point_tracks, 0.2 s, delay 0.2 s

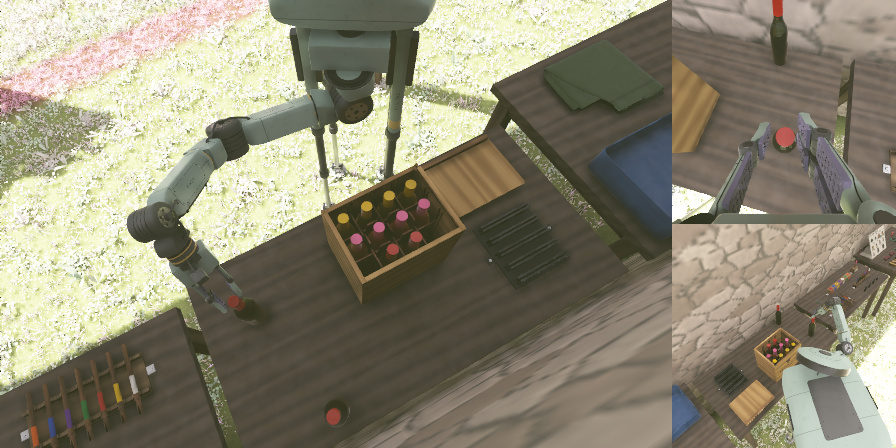R -254 169 860, 42 70 58, -75 62 -21, 34. Base. Camera 1860, -6 -39 -92
0: (193.5, 262.5, 0.790)
1: (235.7, 287.6, 0.865)
2: (216.9, 302.9, 0.854)
base: (0.000, 0.000, 0.000)

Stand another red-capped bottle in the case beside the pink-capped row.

0: (194.5, 263.3, 0.796)
1: (236.3, 288.4, 0.870)
2: (217.6, 303.5, 0.859)
